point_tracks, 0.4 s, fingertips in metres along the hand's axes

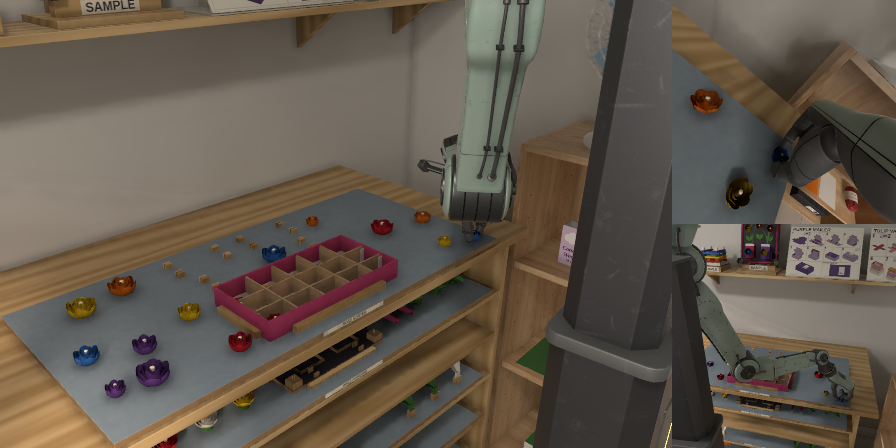R 323 17 1479, 0 91 41, 66 -31 69, 13, tips 19 34 149, 20 80 150, 8 52 90, -13 48 80. Base. Camera 1506, 0 -91 -41
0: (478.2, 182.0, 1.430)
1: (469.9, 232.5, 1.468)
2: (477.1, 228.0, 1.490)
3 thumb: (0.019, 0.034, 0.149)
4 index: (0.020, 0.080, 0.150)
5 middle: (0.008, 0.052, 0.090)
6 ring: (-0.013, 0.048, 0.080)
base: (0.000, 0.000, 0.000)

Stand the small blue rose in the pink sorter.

0: (478.8, 173.3, 1.420)
1: (471.8, 223.5, 1.463)
2: (476.2, 220.8, 1.477)
3 thumb: (0.020, 0.040, 0.148)
4 index: (0.021, 0.074, 0.149)
5 middle: (0.008, 0.052, 0.083)
6 ring: (-0.013, 0.048, 0.074)
